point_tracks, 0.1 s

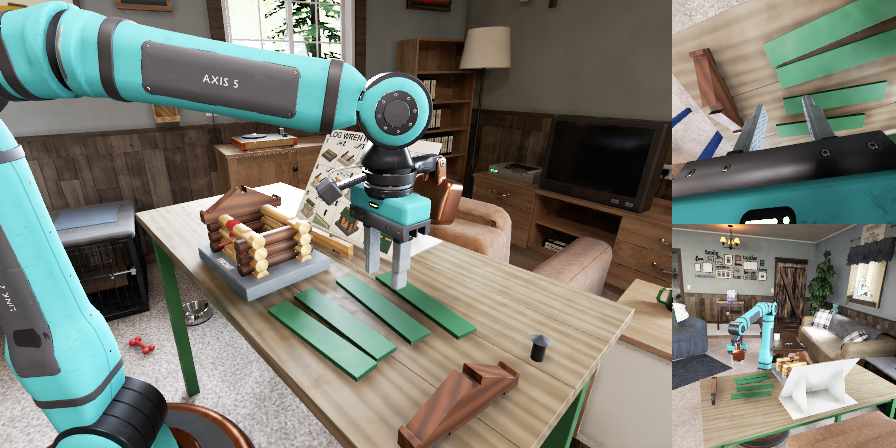R 71 69 522, 2 93 38, -56 -30 77, 46. Camera 405, -2 -93 -37
0: (387.3, 190.7, 0.477)
1: (400.1, 280.3, 0.497)
2: (369.5, 261.7, 0.547)

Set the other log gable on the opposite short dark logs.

0: (426.0, 215.9, 0.436)
1: (438.6, 312.6, 0.455)
2: (401.9, 289.4, 0.507)
